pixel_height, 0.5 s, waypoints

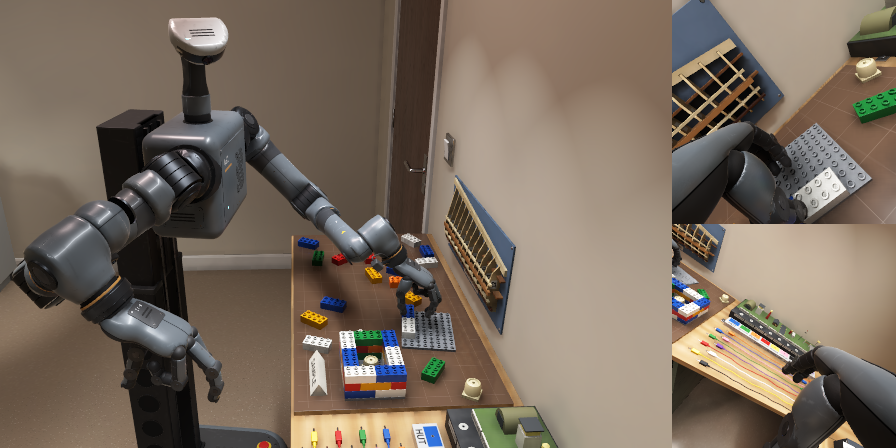R -213 505 615, 0 100 0, 100 0 -8, 96, tips 17 -13 122, 29 106 123, 6 107 125, -13 40 67. L 211 755 1210, 0 100 -1, -99 0 12, 43, tips 20 -17 124, 26 -76 125, 6 -76 125, -13 -41 66. Base. Camera 825, 1 40 92, 100 -2 0

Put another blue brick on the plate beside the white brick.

R170380322500500500500t500500500r500500500 L405279079500493500527t498515499i501484500m500484500r500500500 B500500500
